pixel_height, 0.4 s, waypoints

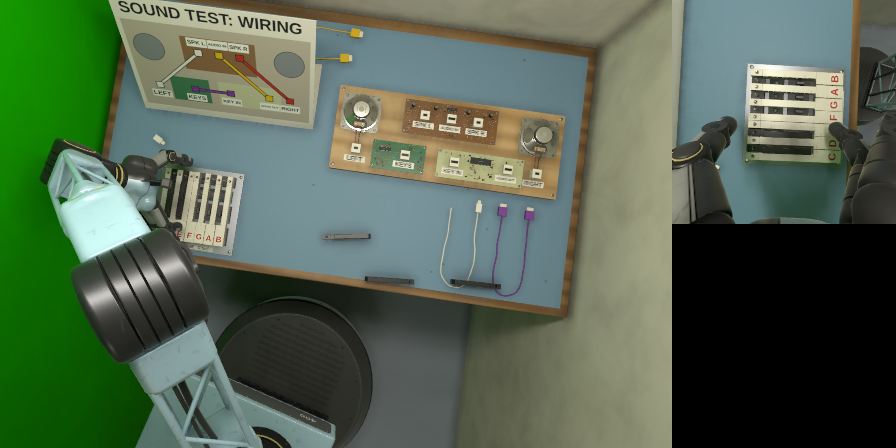R -365 1118 143, 40 91 -6, -14 0 -99, 127, tips 0 -77 176, 30 125 157, 0 73 179, -30 124 157. Base. Camera 1205, -1 100 7, 100 1 0

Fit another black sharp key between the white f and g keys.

R181194088500500500499t500502500i500500501m500500500r500500500 B500500500
